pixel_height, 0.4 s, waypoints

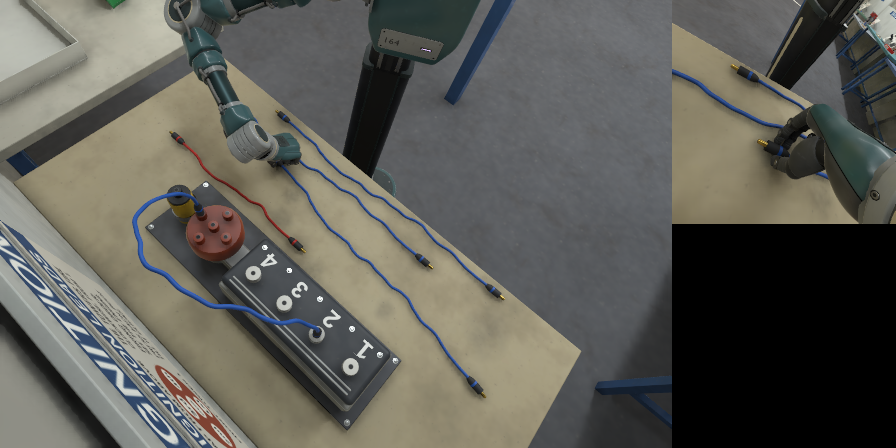R -45 915 608, -6 100 6, 77 1 64, 15, tips 16 28 125, 23 58 126, 6 57 125, -10 40 66, -21 39 60. Base. Camera 930, 11 90 42, 99 -12 0

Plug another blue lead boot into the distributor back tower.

R279160009501500499486t503535487i497483493m499489494r500500497l501501497 B500500500
